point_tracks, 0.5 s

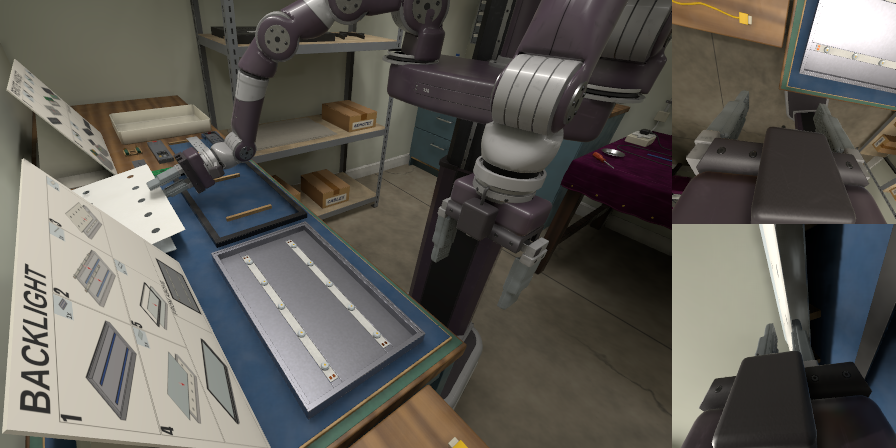R -420 -79 790, -79 53 -30, 20 69 70, 24. L 180 63 442, -4 83 56, -59 -47 66, 94. Base. Camera 1306, 5 -82 -57
0: (202.8, 164.9, 0.827)
1: (151.1, 182.1, 0.775)
2: (161.6, 196.2, 0.805)
10: (500.4, 190.7, 0.375)
11: (437.6, 248.5, 0.480)
12: (512.0, 297.9, 0.404)
base: (0.000, 0.000, 0.000)

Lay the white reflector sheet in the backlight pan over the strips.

0: (203.2, 164.0, 0.826)
1: (153.0, 182.8, 0.778)
2: (157.4, 189.6, 0.792)
10: (500.3, 191.0, 0.375)
11: (437.5, 248.8, 0.479)
12: (512.0, 298.2, 0.404)
